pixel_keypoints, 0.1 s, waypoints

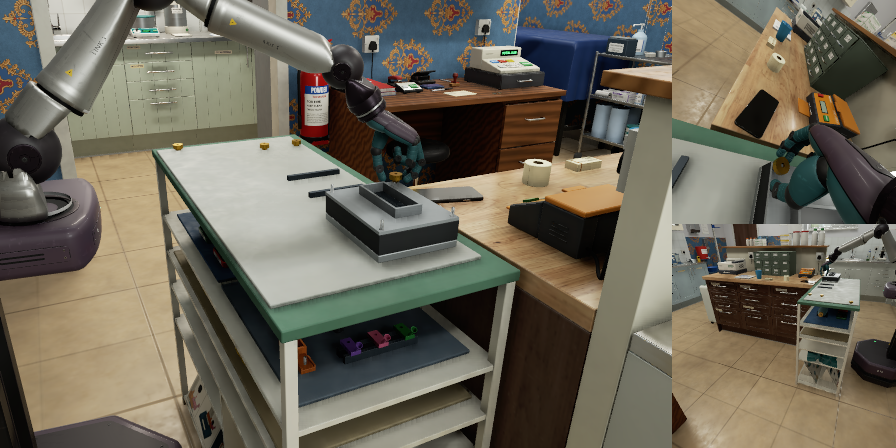R 114 -96 1120, -3 92 39, 99 -2 14, 32, tips 14 23 124, 24 70 125, 6 70 125, -10 41 64, -22 40 57. Base. Camera 1294, 2 -92 -40

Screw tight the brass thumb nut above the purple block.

R562331500547426488569418512t500500500i500500500m500500500r500500502l500500501 B500501500
